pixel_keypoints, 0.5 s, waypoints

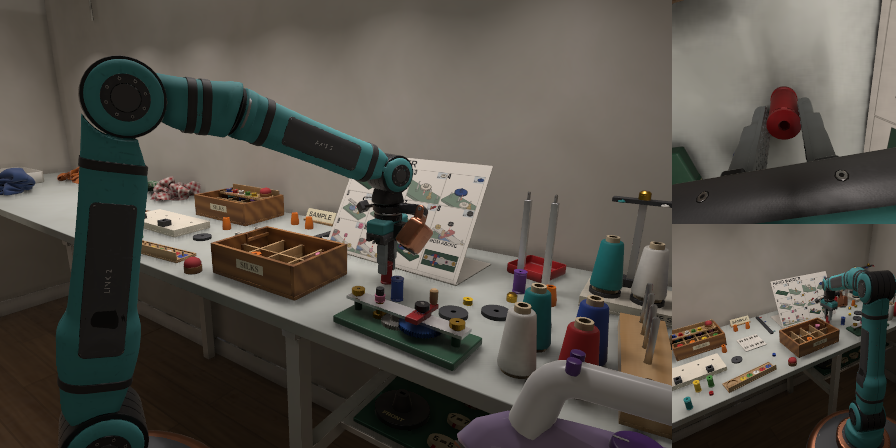R 120 101 1066, 1 96 27, 60 -22 77, 27. Base. Camera 1220, -1 -96 -26

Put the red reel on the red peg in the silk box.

R546464492540541495548535489 B500500500
